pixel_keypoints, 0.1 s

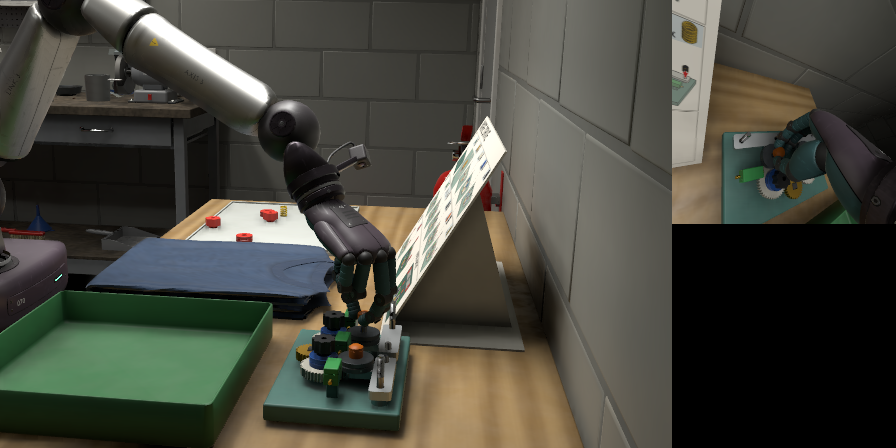R 32 105 977, -1 97 24, 72 17 -67, 7, tips 15 35 124, 24 59 125, 7 56 126, -10 43 55, -22 42 51. Base. Camera 412, 2 -97 -24

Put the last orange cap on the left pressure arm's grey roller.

R528490502519631499531637504t500509498i499496499m500496498r500500500l500500500 B500500500
